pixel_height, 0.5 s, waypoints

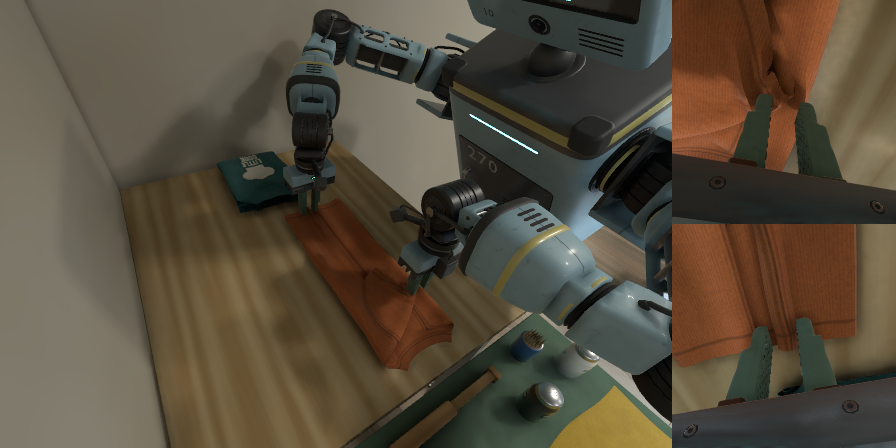R -29 503 597, 0 100 1, -85 1 -52, 21. L 204 497 371, 0 100 1, 85 -1 53, 20. Base. Camera 536, 5 68 73, 100 -8 0

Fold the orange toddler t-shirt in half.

R312191078501500500524 L427268084500500500525
